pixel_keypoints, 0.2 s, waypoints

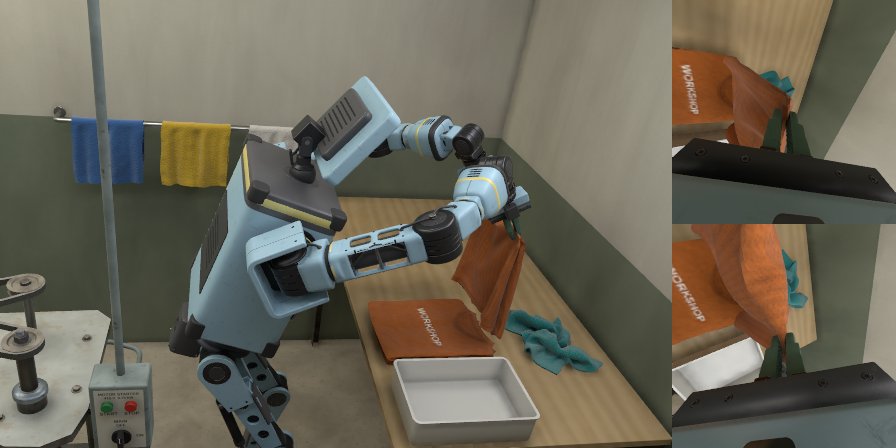R 480 26 1671, 38 78 50, 91 -41 -5, 7. L 451 -75 1851, 38 78 50, 91 -40 -7, 9. Base. Camera 1981, 11 -87 -47

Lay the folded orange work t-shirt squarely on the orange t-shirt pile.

R665459501673514501679510501 L639411501652458501646463500 B496477500
